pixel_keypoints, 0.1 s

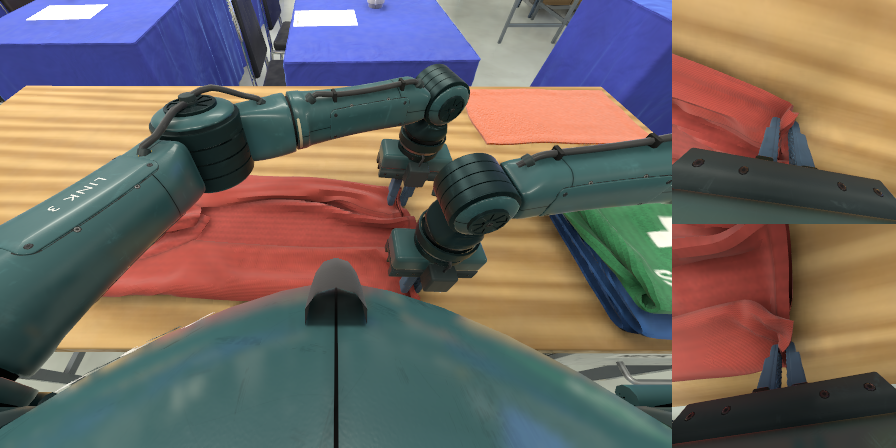R 118 95 426, -6 59 80, 100 3 6, 8. L 121 -50 532, -8 59 80, 100 6 6, 13. Base. Head 0 54. Camera 1216, 0 -59 -81

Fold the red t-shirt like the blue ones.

R601530508563589505583589506 L577389506565462504552462505 B500500500 E500500
